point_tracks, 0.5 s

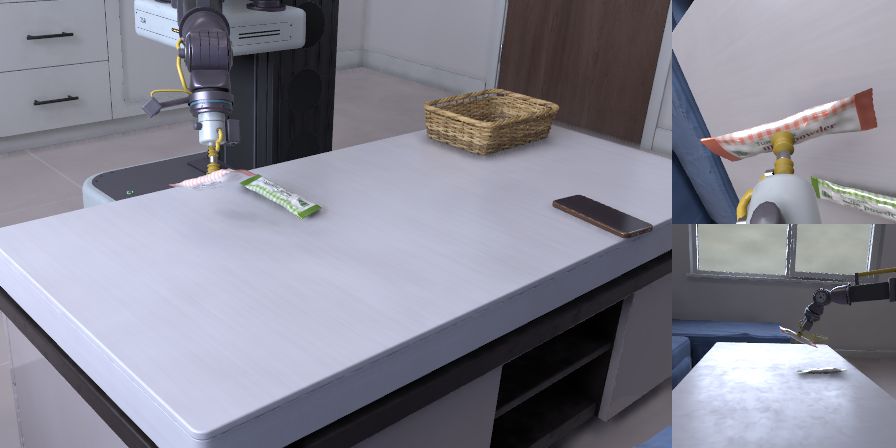R -185 -70 1215, 6 100 -8, -60 10 80, 0. Camera 528, 5 -92 -40
0: (209.7, 99.2, 1.224)
1: (216.4, 175.8, 1.207)
2: (210.2, 177.7, 1.223)

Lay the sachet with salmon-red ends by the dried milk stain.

0: (181.3, 124.4, 1.225)
1: (186.3, 201.6, 1.250)
2: (180.6, 198.9, 1.266)
